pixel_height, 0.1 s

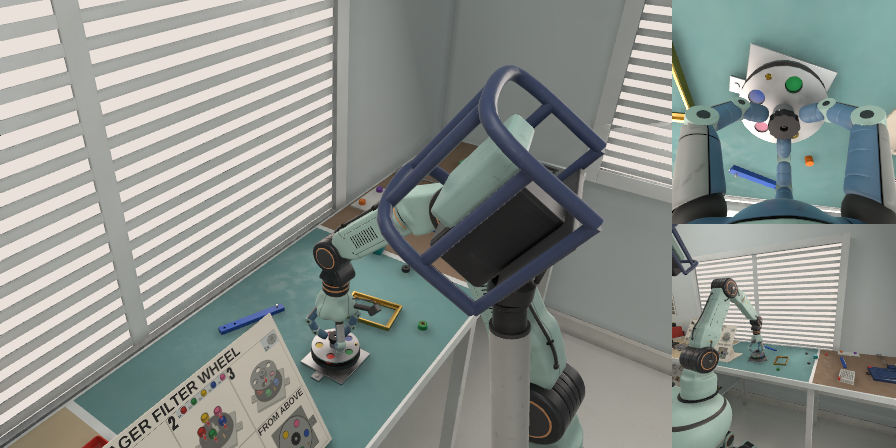R 6 955 1017, 0 100 -1, -75 0 -66, 38, tips 0 -27 133, 23 13 133, -24 14 133. Base. Camera 1017, 0 53 85, 100 -1 0

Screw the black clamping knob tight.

R335339061500440500501t500500500i499500500m500500500 B500500500
